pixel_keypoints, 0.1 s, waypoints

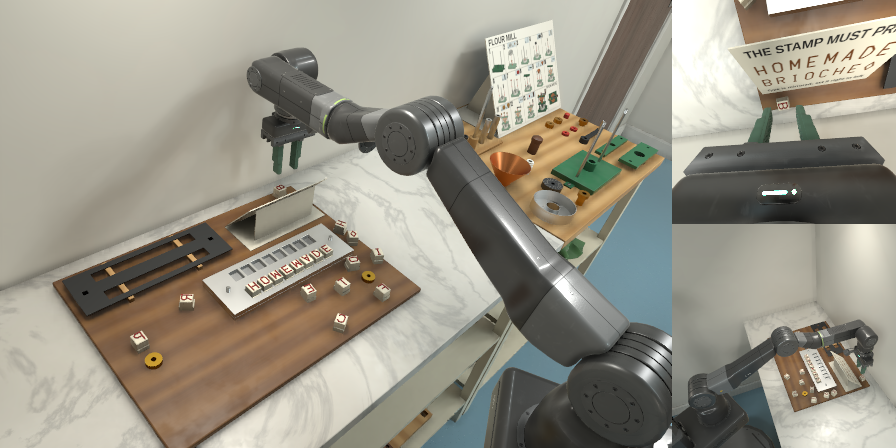R -112 -131 1182, -13 77 62, -76 32 -56, 34. Base. Camera 1588, 14 -76 -63

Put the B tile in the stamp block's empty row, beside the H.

R448365536453426535435438534 B500500500
